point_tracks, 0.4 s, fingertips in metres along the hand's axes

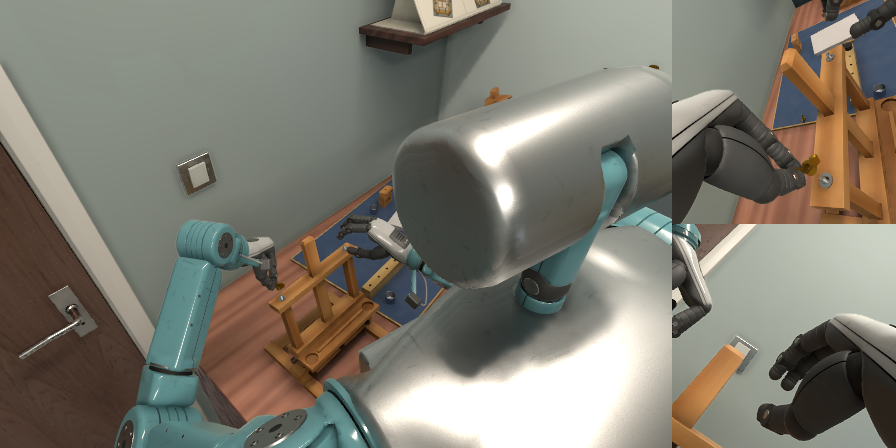R 27 38 839, -74 14 65, -43 -85 -31, 25, tips 16 27 124, 24 67 125, 6 67 125. L -131 117 805, 20 78 59, -17 62 -77, 0, tips 15 -38 124, 17 -51 125, 6 -45 63. Base. Camera 1696, -6 -77 -64
0: (395.1, 234.1, 0.760)
1: (351.9, 249.6, 0.845)
2: (343.1, 232.0, 0.832)
3 thumb: (0.016, 0.027, 0.124)
4 index: (0.024, 0.067, 0.125)
5 middle: (0.006, 0.067, 0.125)
10: (252.2, 235.1, 0.735)
11: (269.6, 283.7, 0.798)
12: (272.4, 276.5, 0.813)
13 thumb: (0.015, -0.038, 0.124)
14 index: (0.017, -0.051, 0.125)
15 middle: (0.006, -0.045, 0.063)
base: (0.000, 0.000, 0.000)

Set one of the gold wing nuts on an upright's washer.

0: (376.8, 281.2, 0.756)
1: (331.6, 288.0, 0.837)
2: (323.2, 270.3, 0.818)
3 thumb: (0.016, 0.025, 0.124)
4 index: (0.024, 0.069, 0.125)
5 middle: (0.007, 0.068, 0.125)
10: (252.2, 235.1, 0.735)
11: (269.6, 283.7, 0.798)
12: (272.5, 276.5, 0.813)
13 thumb: (0.017, -0.049, 0.121)
14 index: (0.018, -0.046, 0.123)
